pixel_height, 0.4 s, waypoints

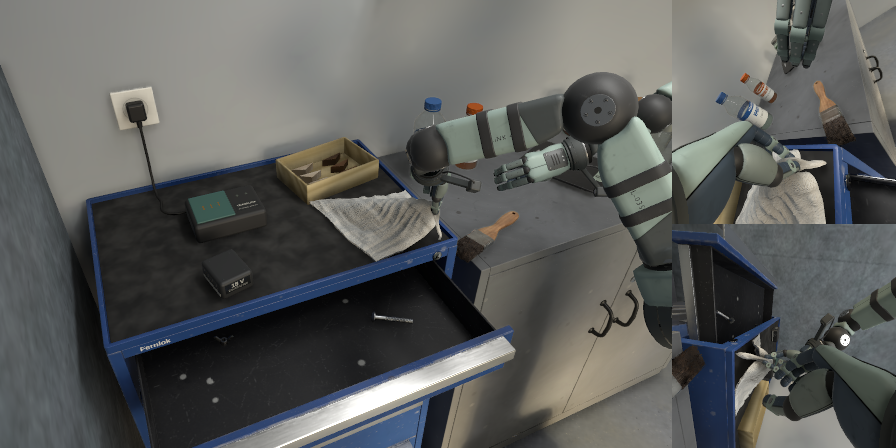R 331 561 855, -58 67 47, -76 -23 -60, 22, tips 13 22 105, 18 57 105, 3 57 106, -10 57 102. L 195 605 836, 0 100 -1, -35 -1 -94, 0, tips 14 -35 104, 14 -47 106, 5 -38 53, -8 -36 47. Camera 806, 0 61 79, 100 0 0

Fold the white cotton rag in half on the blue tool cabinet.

R490199221518470501499t499500500i500500500m500500499r500500500 L435203210501500500500t502473485i505530482m500500500r500500501
